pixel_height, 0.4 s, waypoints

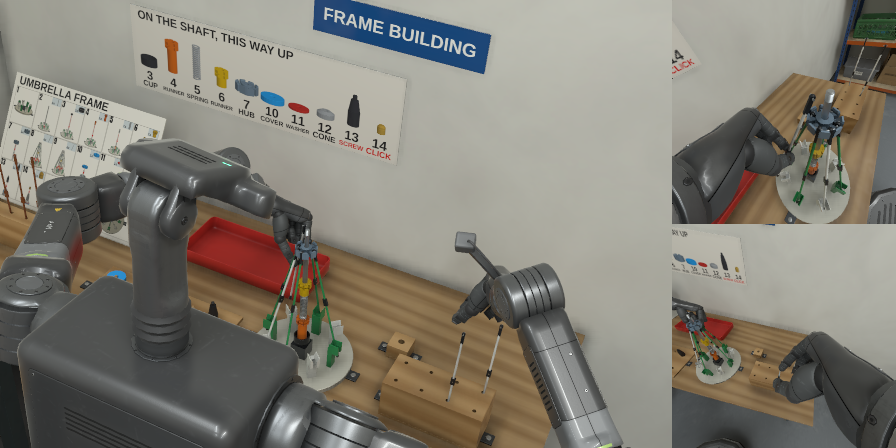R 244 866 972, -43 87 26, 52 0 86, 5, tips 15 33 124, 15 61 126, 6 43 74, -10 40 66, -22 39 60. L -6 1041 1294, 20 88 -44, -91 0 -42, 0, tips 15 -36 125, 17 -51 125, 6 -45 64, -10 -43 57, -22 -41 52. Base. Camera 1247, 4 59 80, 100 -6 0

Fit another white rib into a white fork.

R462310381500500500499t500499500i500500500m500500500r500500500l500500499 L298263200498500500500t502490497i500502498m500500500r500500500l500500500 B500500500
